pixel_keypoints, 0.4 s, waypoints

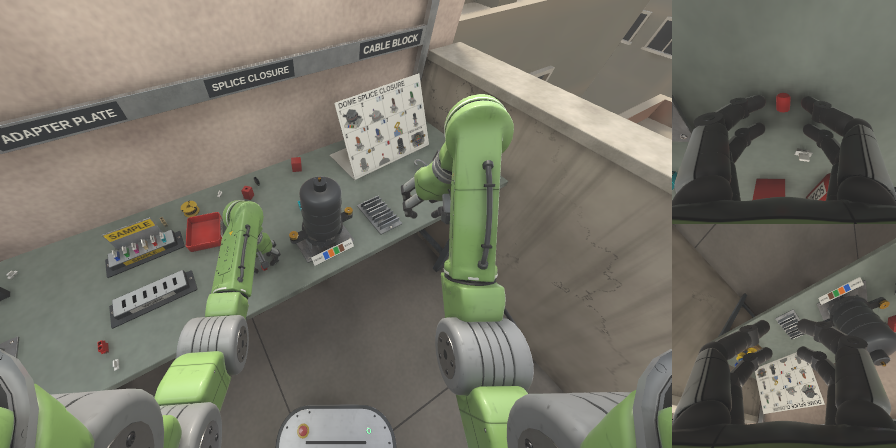R 194 -39 621, 1 36 93, -100 1 0, 30, tips 18 -23 146, 18 23 146, -18 23 146, -18 -23 146. L -238 122 901, -4 55 83, -87 39 -31, 39, tips 19 26 146, 18 -28 146, -18 -31 146, -18 32 146. Base. Head 0 52. Camera 1603, 0 -61 -79

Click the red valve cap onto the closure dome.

R605431500600472500574472500t500500500i500500500m500500500r500500500 L423544471417561490433551487t500499500i500506500m500506501r500493501 B500500500
